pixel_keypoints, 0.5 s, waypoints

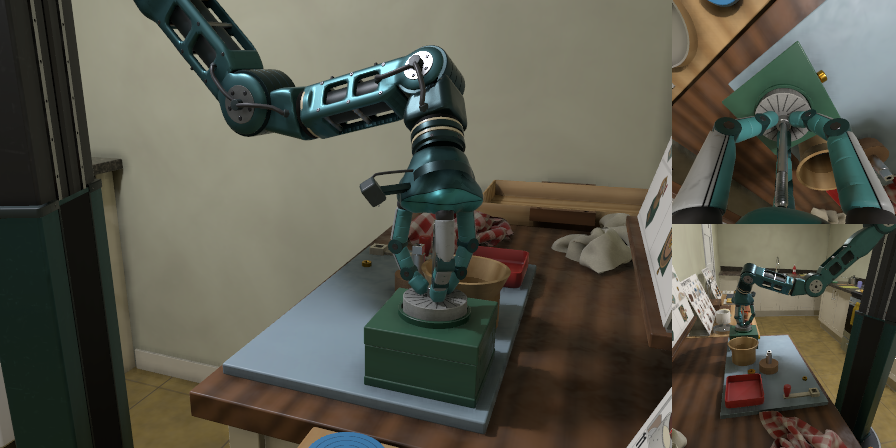R 117 70 683, 1 97 25, -1 -25 97, 16, tips 0 -17 152, 14 8 152, -14 8 152. Base. Camera 380, -2 -96 -27

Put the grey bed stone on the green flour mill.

R602426496602588486595567505t500495500i505503500m493503500 B500500500
